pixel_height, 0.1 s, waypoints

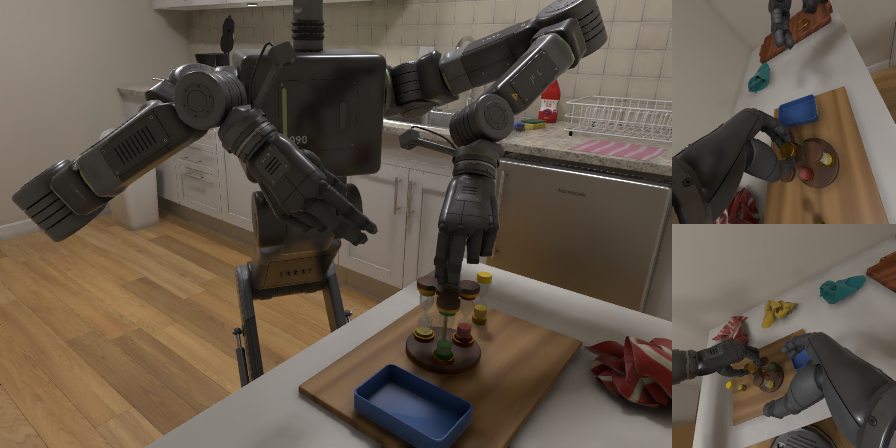R 20 210 620, 68 60 42, 30 29 -91, 84, tips 15 -3 125, 24 96 125, 6 97 125, -10 40 66, -21 39 59. L 165 315 645, -1 100 1, 31 -1 95, 19, tips 15 -30 124, 24 -64 125, 7 -64 125, -10 -43 56, -22 -41 51. Base. Camera 463, 0 35 94, 100 0 0

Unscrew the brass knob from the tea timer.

R350207254500499500499t500501500i500500500m500500500r500500500l500500501 L450273146500411499485t503478493i498511497m499508497r500501501l501501501 B500500500
